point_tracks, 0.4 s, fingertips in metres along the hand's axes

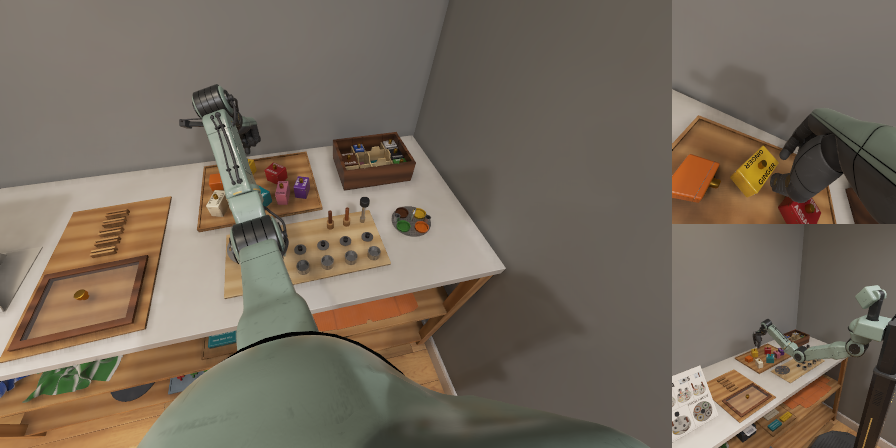R -298 -231 854, 0 62 79, 3 -79 62, 13, tips 19 33 148, 21 79 150, 8 52 90, -13 48 80. Base. Head -19 52. Camera 624, 0 -62 -78
0: (233.5, 119.0, 0.759)
1: (243.5, 156.1, 0.844)
2: (246.0, 149.9, 0.864)
3 thumb: (0.019, 0.033, 0.148)
4 index: (0.021, 0.079, 0.150)
5 middle: (0.008, 0.052, 0.090)
6 ring: (-0.013, 0.048, 0.080)
base: (0.000, 0.000, 0.000)
head: (-0.333, 0.899)

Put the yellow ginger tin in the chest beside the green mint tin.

0: (229.0, 125.4, 0.777)
1: (239.4, 160.6, 0.862)
2: (241.5, 155.4, 0.880)
3 thumb: (0.019, 0.037, 0.148)
4 index: (0.021, 0.076, 0.150)
6 ring: (-0.013, 0.048, 0.079)
